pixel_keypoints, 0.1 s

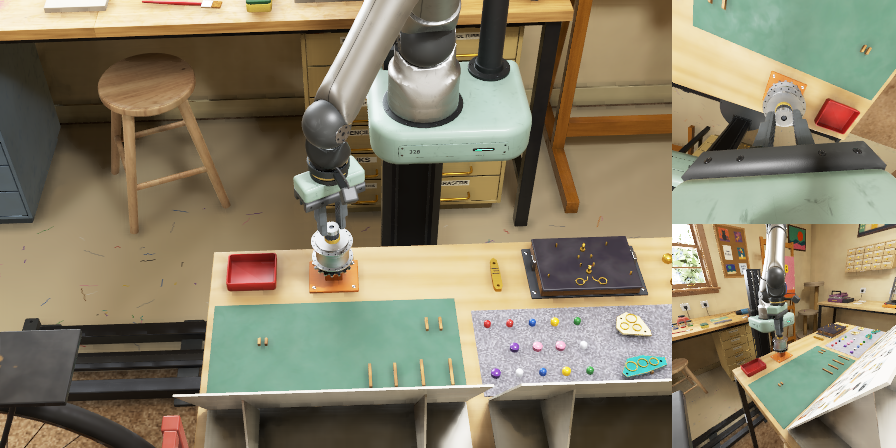R -8 1 1586, 3 70 71, -89 34 -30, 24. Base. Camera 1266, -3 -70 -71

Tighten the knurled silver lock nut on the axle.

R492423500500497497489502503
